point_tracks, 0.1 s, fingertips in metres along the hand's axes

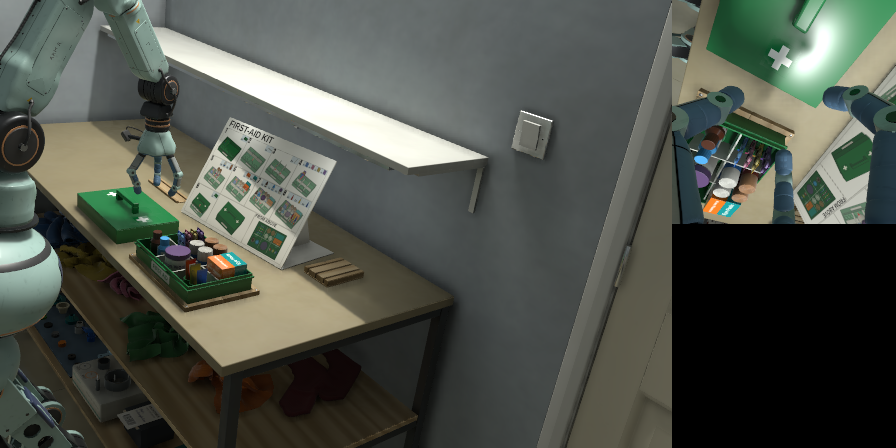R -454 -94 1776, -12 92 37, 77 -15 62, 75, tips 0 -46 146, 39 23 146, -40 23 146. Base. Camera 779, 14 -92 -38
0: (156.1, 139.8, 1.731)
1: (136.8, 188.0, 1.746)
2: (171.9, 183.7, 1.805)
3 thumb: (0.000, -0.046, 0.146)
4 index: (0.039, 0.023, 0.146)
5 middle: (-0.040, 0.023, 0.146)
base: (0.000, 0.000, 0.000)

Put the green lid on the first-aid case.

0: (142.5, 133.9, 1.766)
1: (123.3, 181.0, 1.781)
2: (158.4, 177.0, 1.841)
4 index: (0.040, 0.023, 0.146)
